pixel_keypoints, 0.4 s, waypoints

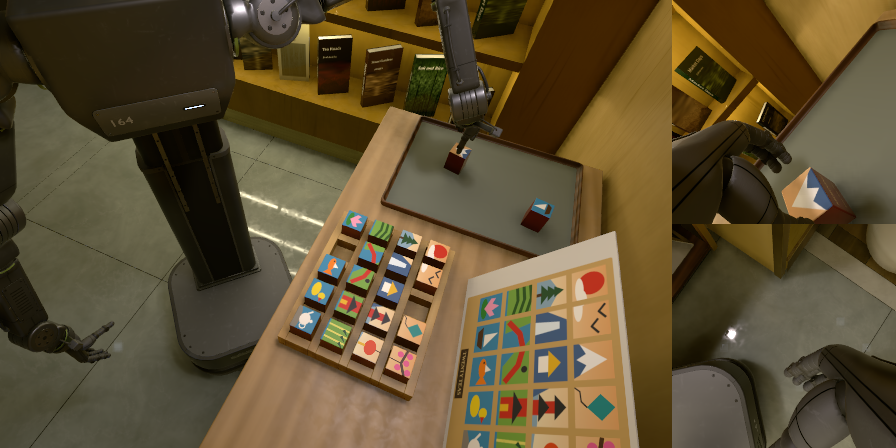R -607 309 1051, 45 -14 88, -29 91 30, 81, tips 13 -10 103, 18 89 104, 3 90 105, -11 90 102, -24 88 86. L 323 -203 984, -5 58 81, -57 66 -50, 51, tips 12 -7 104, 20 -71 105, 5 -71 105, -8 -34 55, -18 -33 50. Base. Camera 1608, 4 -58 -81

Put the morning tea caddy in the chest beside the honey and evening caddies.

R225699501275647501271693500t500500500i500500500r500500500 L643316502620388499633363503t500501500i500500500m500500500r500500500l500500500 B499500500
